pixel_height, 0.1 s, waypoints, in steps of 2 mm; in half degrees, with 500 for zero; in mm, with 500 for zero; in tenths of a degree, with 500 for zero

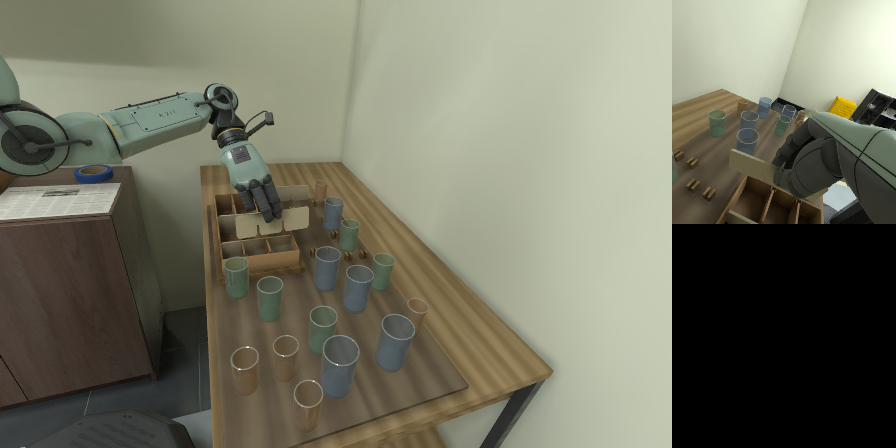R -111 364 653, 31 95 3, 35 -9 -93, 0, tips 19 46 148, 31 64 150, 8 65 149, -13 51 67. Base. Camera 1331, 5 50 86, 99 -10 0

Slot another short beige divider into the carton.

R253199478501500501500t501513495i498492497m500493497r500499501 B500500500
